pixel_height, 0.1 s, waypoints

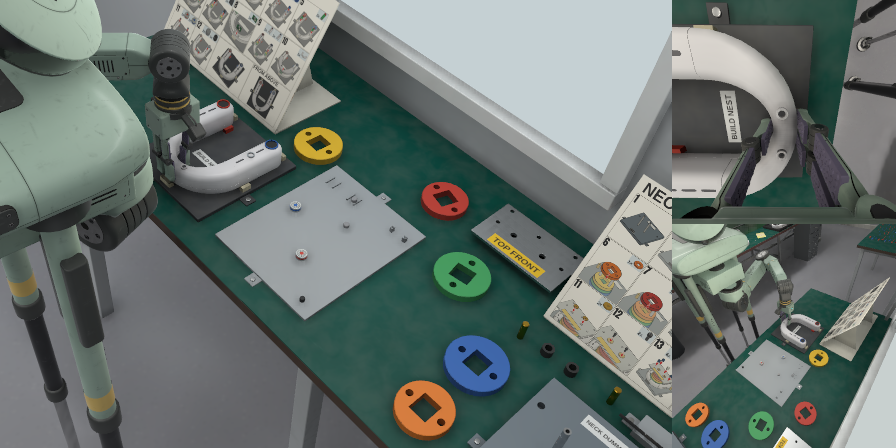R -202 1051 1121, -1 100 0, -73 -1 -68, 30. Base. Camera 1093, 7 73 68, 99 -10 0

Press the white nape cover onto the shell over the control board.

R175162041500498499510 B500500500
